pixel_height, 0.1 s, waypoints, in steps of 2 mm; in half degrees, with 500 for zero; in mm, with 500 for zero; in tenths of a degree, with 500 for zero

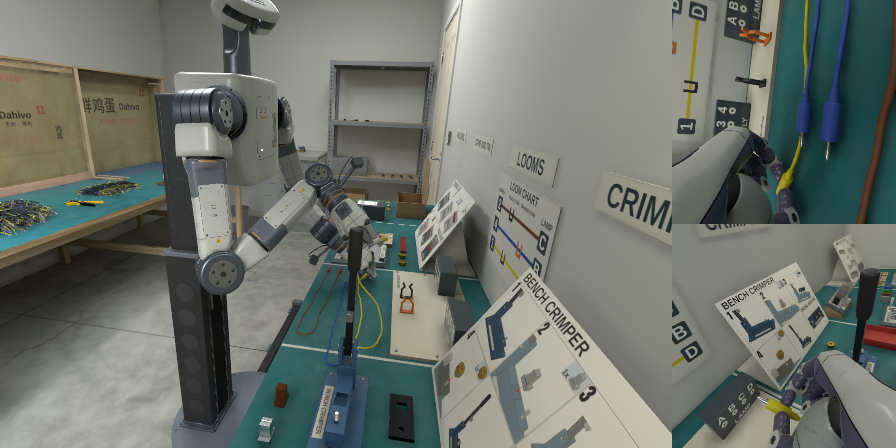R 120 301 793, 69 72 6, 9 0 -100, 1, tips 18 35 106, 18 56 108, 6 46 62, -10 43 55, -22 42 50. L 127 532 1084, 42 81 41, -74 4 67, 1, tips 17 -35 106, 18 -58 108, 7 -44 66, -10 -41 59, -22 -41 54. Base. Camera 1333, 1 31 95, 100 -4 0

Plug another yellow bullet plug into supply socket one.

R382242517500500500499t502507497i501492495m500500500r500500500l500500500 L366276400500500499499t501495498i501504498m500500500r500500500l501500500 B500500500
